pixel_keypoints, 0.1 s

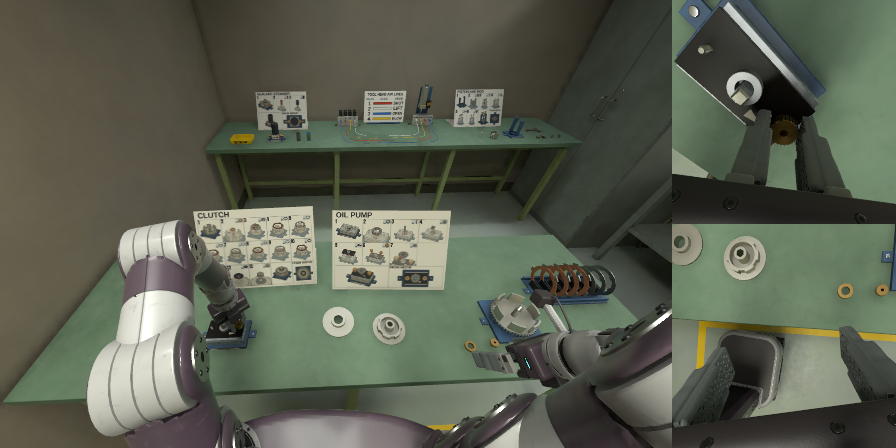R 335 260 509, -17 41 89, 96 -15 25, 94. L -303 308 775, 1 76 65, 77 -42 48, 25. Base. Camera 1666, 0 -75 -66

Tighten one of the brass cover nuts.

R719694499 L391615500407642496396651505 B500500500
